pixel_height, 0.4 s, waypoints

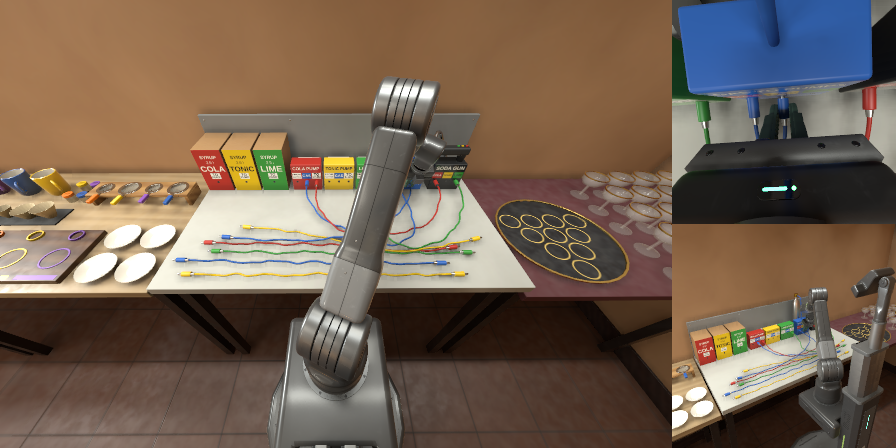R 303 551 766, 0 90 43, 100 0 1, 14. Base. Head 0 46. Camera 600, 0 72 70, 100 0 0

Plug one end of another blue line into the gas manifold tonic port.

R407181047504500501486 B499500499
